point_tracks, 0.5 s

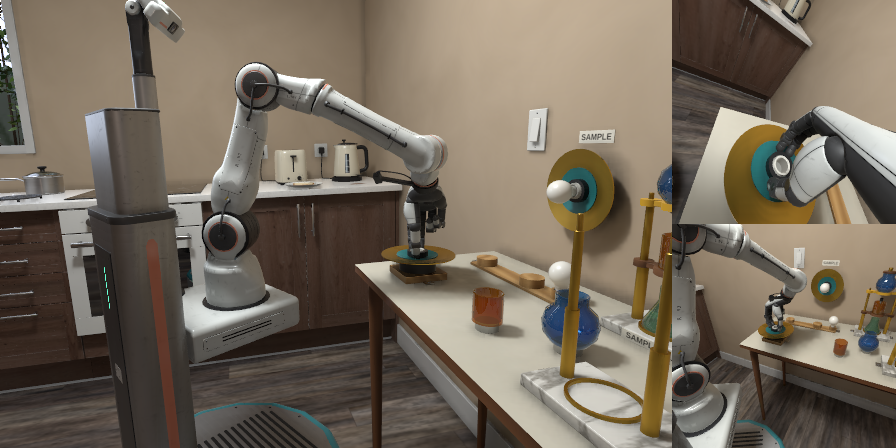R 221 63 1136, 3 98 20, 21 -20 96, 49, tips 22 30 177, 34 100 178, 9 101 179, -14 57 94, -30 56 85. Base. Camera 366, -3 -98 -19
0: (415.6, 202.9, 1.112)
1: (414.9, 249.2, 1.103)
2: (415.5, 242.8, 1.169)
3: (0.022, 0.030, 0.177)
4: (0.034, 0.100, 0.178)
5: (0.009, 0.101, 0.179)
6: (-0.014, 0.057, 0.094)
7: (-0.030, 0.056, 0.085)
base: (0.000, 0.000, 0.000)

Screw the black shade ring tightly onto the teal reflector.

0: (415.7, 203.9, 1.112)
1: (414.9, 249.4, 1.110)
2: (414.8, 244.6, 1.161)
3: (0.023, 0.054, 0.171)
4: (0.032, 0.089, 0.176)
5: (0.008, 0.089, 0.174)
6: (-0.014, 0.057, 0.088)
7: (-0.029, 0.056, 0.080)
